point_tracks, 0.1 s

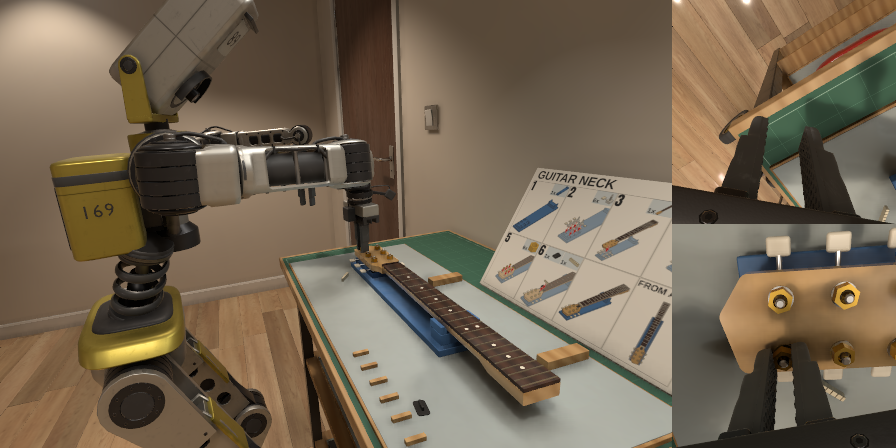R 72 59 1034, 7 96 26, 43 20 -88, 13. L -91 -72 1228, 8 96 26, 87 6 -48, 25. Base. Camera 402, -8 -96 -26
0: (359.1, 201.5, 1.003)
1: (358.7, 243.5, 1.048)
2: (364.7, 246.6, 1.019)
10: (302.9, 163.1, 1.196)
11: (312.5, 200.9, 1.217)
12: (300.8, 200.4, 1.239)
base: (0.000, 0.000, 0.000)

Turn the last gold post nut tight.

0: (359.5, 201.4, 1.003)
1: (361.7, 243.8, 1.043)
2: (361.8, 246.1, 1.024)
10: (302.9, 163.2, 1.197)
11: (312.5, 200.9, 1.217)
12: (300.8, 200.4, 1.239)
